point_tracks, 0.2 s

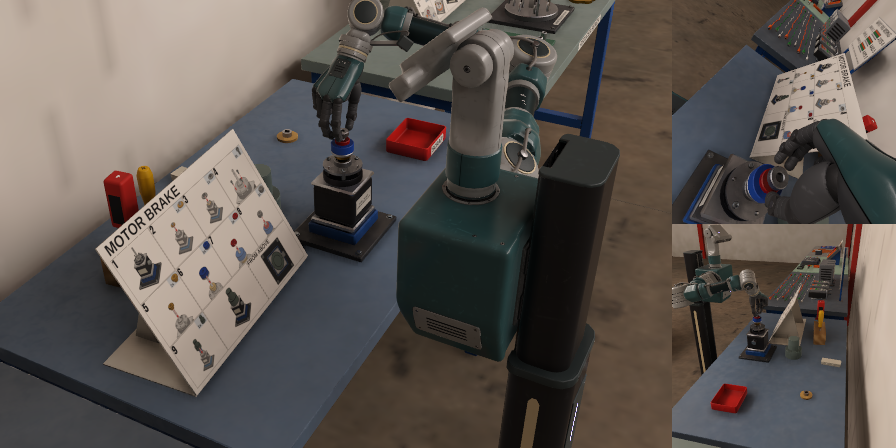R 12 -186 1665, 1 82 57, -56 47 -68, 32, tips 15 23 124, 24 70 125, 6 71 125, -10 40 66, -21 39 60. Base. Camera 1803, -2 -82 -57
0: (340.9, 71.7, 1.597)
1: (348.5, 123.0, 1.683)
2: (333.6, 133.6, 1.647)
3: (0.015, 0.023, 0.124)
4: (0.024, 0.070, 0.125)
5: (0.006, 0.071, 0.125)
6: (-0.010, 0.040, 0.066)
7: (-0.021, 0.039, 0.060)
base: (0.000, 0.000, 0.000)

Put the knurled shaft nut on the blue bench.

0: (340.9, 71.7, 1.597)
1: (347.8, 123.5, 1.681)
2: (334.3, 133.1, 1.649)
3: (0.015, 0.026, 0.124)
4: (0.024, 0.067, 0.125)
5: (0.006, 0.067, 0.125)
6: (-0.010, 0.040, 0.067)
7: (-0.022, 0.039, 0.059)
